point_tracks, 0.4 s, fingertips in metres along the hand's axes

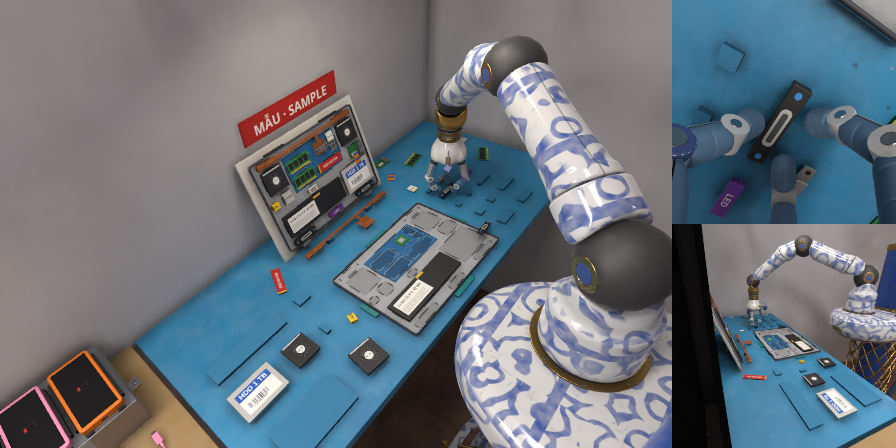R 297 -105 1180, 12 73 67, -74 -39 55, 31, tips 0 -23 146, 20 12 147, -20 11 146. Base. Camera 775, -12 -73 -67
0: (447.7, 145.9, 1.100)
1: (453.7, 187.0, 1.166)
2: (437.1, 180.6, 1.194)
3 thumb: (0.000, -0.023, 0.146)
4 index: (0.020, 0.012, 0.147)
5 middle: (-0.020, 0.011, 0.146)
base: (0.000, 0.000, 0.000)

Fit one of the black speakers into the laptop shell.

0: (447.7, 146.2, 1.100)
1: (452.2, 186.7, 1.169)
2: (438.5, 181.4, 1.193)
3 thumb: (0.000, -0.018, 0.146)
4 index: (0.016, 0.010, 0.147)
5 middle: (-0.016, 0.009, 0.146)
